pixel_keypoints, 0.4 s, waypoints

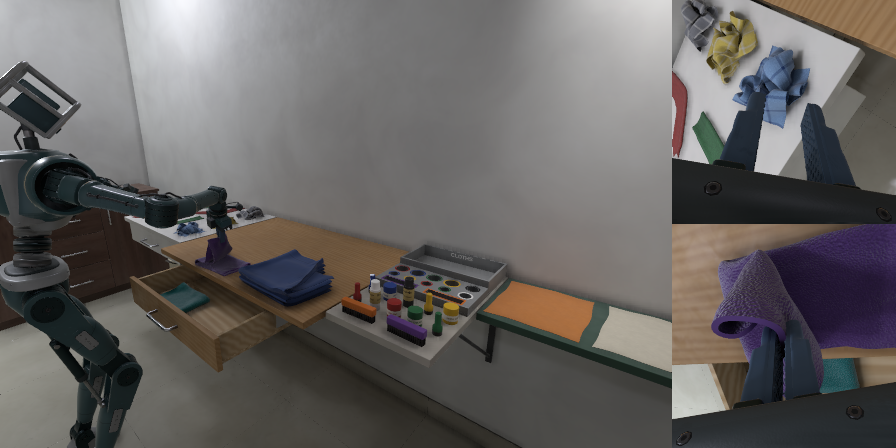R -467 60 1433, -10 81 57, 72 46 -52, 4. L -912 -81 1708, 67 42 61, -18 89 -41, 29. Base. Camera 1403, -1 -96 -29

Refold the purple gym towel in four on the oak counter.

R390502490391535490392538495
